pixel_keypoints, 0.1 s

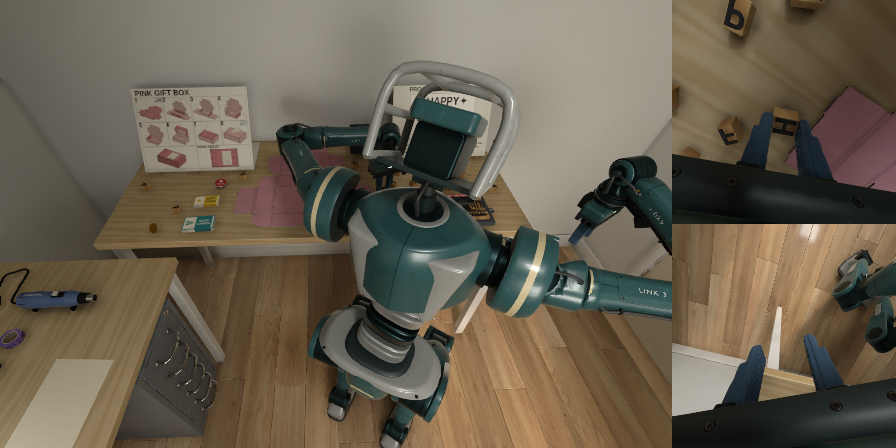R 636 29 867, 1 68 73, -85 38 -35, 42. L 166 -126 1168, 0 69 73, -93 28 -26, 25. Base. Camera 801, -1 -69 -72

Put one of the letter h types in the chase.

R769465500 L556391477547437479556432478 B500500500
